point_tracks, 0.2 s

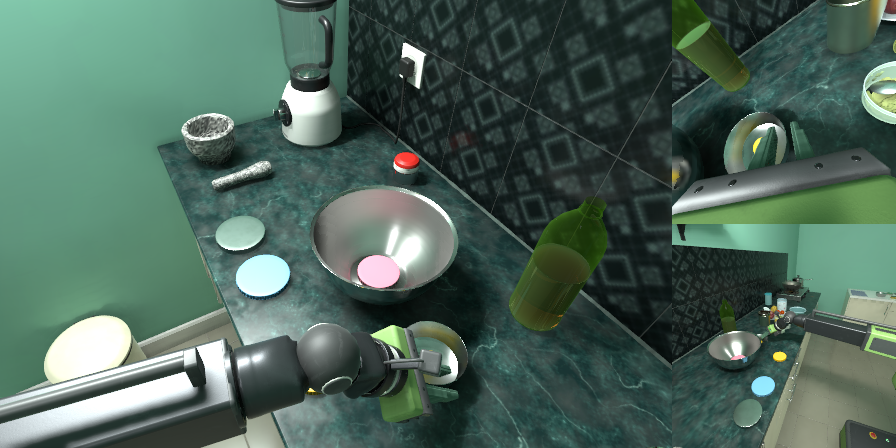R 162 239 627, 67 36 65, 13 80 -58, 25. Camera 646, 0 -72 -69
0: (397.3, 372.1, 0.549)
1: (438.8, 367.2, 0.640)
2: (447.3, 397.8, 0.614)

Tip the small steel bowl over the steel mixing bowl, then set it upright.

0: (397.2, 372.1, 0.549)
1: (441.0, 375.4, 0.633)
2: (444.8, 389.0, 0.621)
